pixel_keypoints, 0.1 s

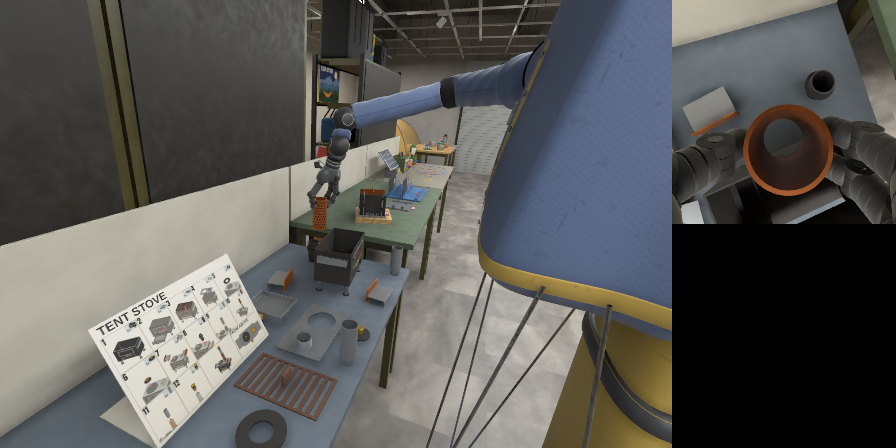R -67 -89 1367, -30 79 54, 68 -22 70, 50, tips 0 -36 176, 15 36 178, -15 37 178. Base. Camera 721, 5 -94 -34

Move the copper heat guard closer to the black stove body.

R482446519470483520479479514t500527491i500477494m500477494 B500500500
